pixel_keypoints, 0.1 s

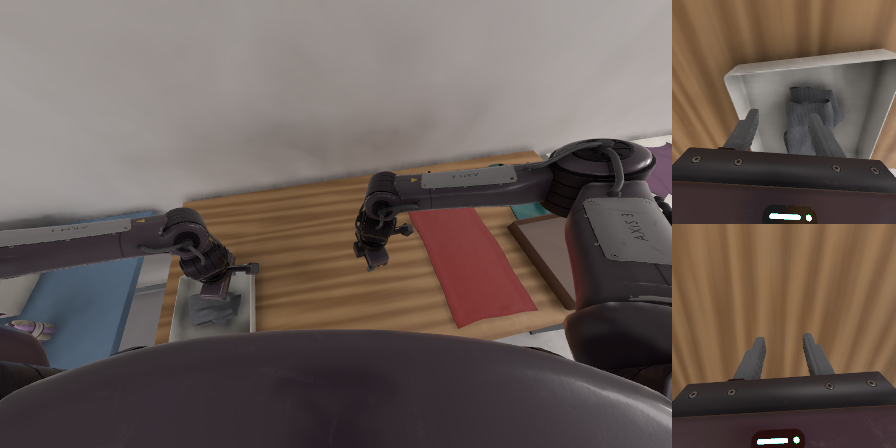R 93 108 667, 1 54 84, 31 80 -51, 45. L -306 174 636, -17 49 86, -1 87 -50, 60. Base. Head 0 57. Camera 716, 0 -54 -84

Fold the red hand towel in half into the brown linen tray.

R514529506510540509515574501 L387557530397598528403561522 B500500500
